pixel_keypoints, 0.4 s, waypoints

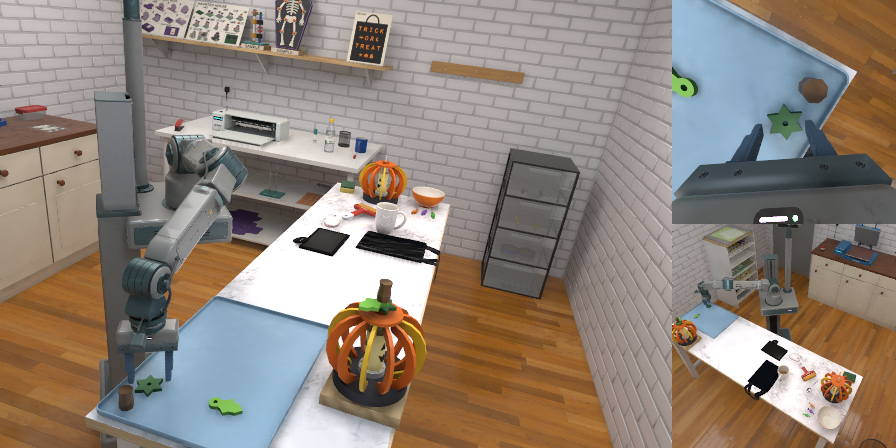R -380 309 1000, -11 92 37, -97 -2 -25, 60. Base. Camera 738, 11 -92 -38

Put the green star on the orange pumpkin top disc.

R312657502334729501293733501 B500500500
